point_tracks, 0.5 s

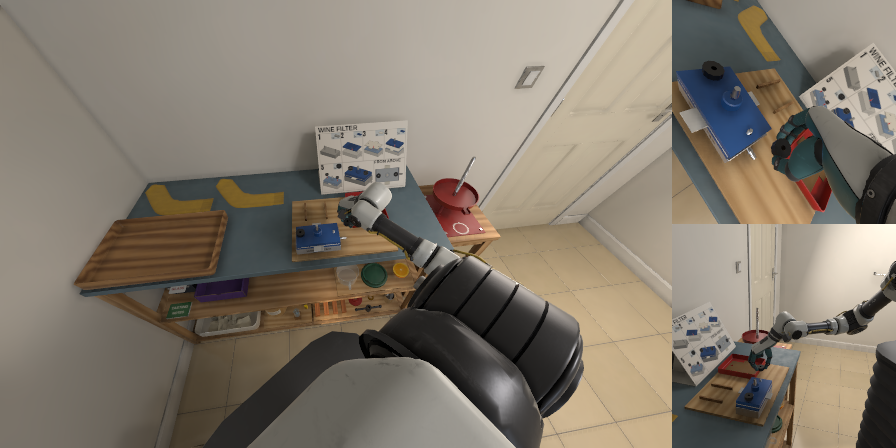R 43 -9 834, 1 64 77, -55 -64 54, 23, tips 15 28 124, 23 66 125, 5 66 125, -10 40 58, -21 40 53. Base. Head -41 50. Camera 1539, 0 -64 -77
0: (347.8, 197.0, 0.742)
1: (350.0, 224.3, 0.823)
2: (343.2, 216.9, 0.846)
3: (0.015, 0.028, 0.124)
4: (0.023, 0.066, 0.125)
5: (0.005, 0.066, 0.125)
6: (-0.010, 0.040, 0.058)
7: (-0.021, 0.040, 0.053)
base: (0.000, 0.000, 0.000)
head: (-0.711, 0.868)

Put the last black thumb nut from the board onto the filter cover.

0: (342.0, 197.1, 0.730)
1: (344.4, 222.7, 0.817)
2: (337.8, 219.4, 0.827)
3: (0.017, 0.050, 0.116)
4: (0.022, 0.055, 0.122)
5: (0.005, 0.054, 0.120)
6: (-0.010, 0.041, 0.057)
7: (-0.021, 0.041, 0.052)
